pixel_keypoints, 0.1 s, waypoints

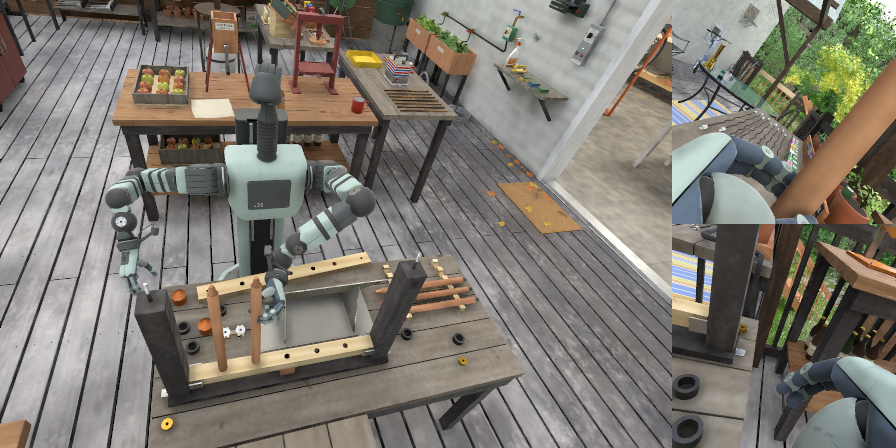R -593 185 1137, 35 73 58, -16 66 -73, 65, tips 13 0 104, 20 78 105, 5 78 105, -8 34 55. L -201 229 919, -63 46 -62, -76 -52 39, 20, tips 13 -23 104, 19 -56 105, 5 -56 105, -9 -36 47. Base. Camera 1814, 15 -72 -68

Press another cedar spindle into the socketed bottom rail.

R286547500320569503303604497t500500500i500500500m500500500r500500500 L454596507417631504424641510t503474490i499513495m500513495r500500500 B500500500
